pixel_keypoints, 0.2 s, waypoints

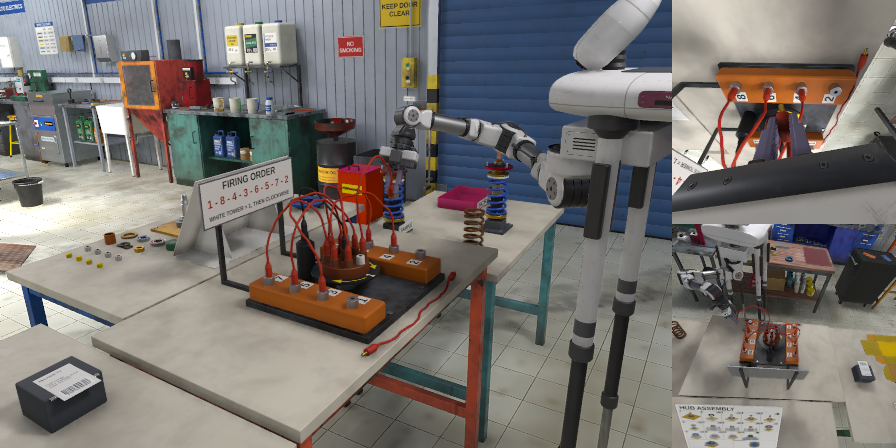R 167 -103 1642, -21 98 0, 92 20 -33, 16. Base. Camera 662, -4 -95 -31

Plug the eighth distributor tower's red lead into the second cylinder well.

R577400484564457478570459480 B500500500
